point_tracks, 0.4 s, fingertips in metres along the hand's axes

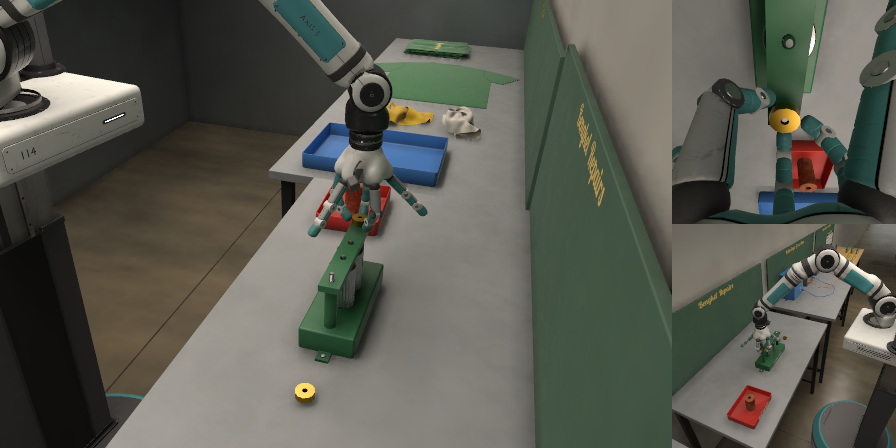R 47 -11 1065, -3 87 50, -39 -47 79, 38, tips 0 -27 146, 110 -36 132, 16 22 146, -16 22 147, -113 -37 129. Base. Camera 676, 3 -87 -50
0: (363.5, 159.1, 1.005)
1: (366.3, 224.5, 1.042)
2: (353.4, 210.3, 1.088)
3 thumb: (0.000, -0.027, 0.146)
4 index: (0.110, -0.036, 0.132)
5 middle: (0.016, 0.022, 0.146)
6 ring: (-0.016, 0.022, 0.147)
7 little: (-0.113, -0.037, 0.129)
base: (0.000, 0.000, 0.000)

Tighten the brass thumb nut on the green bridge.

0: (363.3, 158.8, 1.005)
1: (372.0, 219.5, 1.057)
2: (347.1, 214.6, 1.071)
3 thumb: (0.000, -0.023, 0.146)
4 index: (0.113, -0.037, 0.129)
5 middle: (0.013, 0.018, 0.146)
6 ring: (-0.014, 0.018, 0.147)
7 little: (-0.112, -0.036, 0.130)
